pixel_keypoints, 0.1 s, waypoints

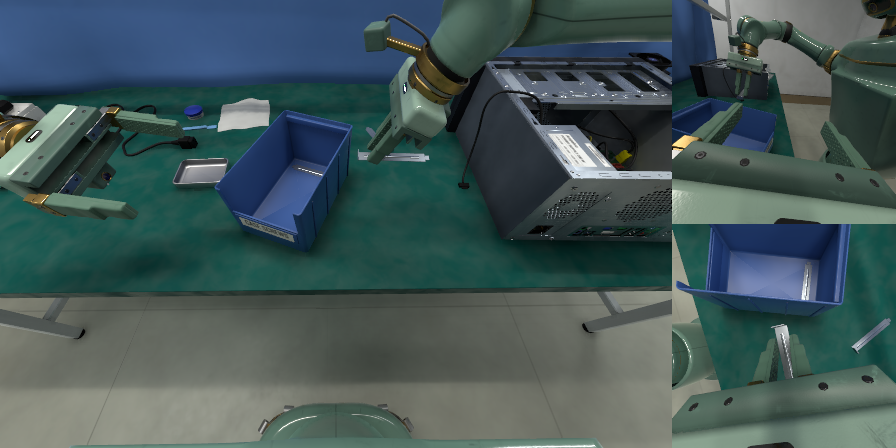R 66 -122 398, -40 41 82, 7 -88 47, 17. L -215 -67 274, 99 13 -1, -12 87 -47, 110. Camera 400, 0 -56 -83

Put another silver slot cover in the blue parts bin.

R575278458526381489527367467 L210390500282483500337353500
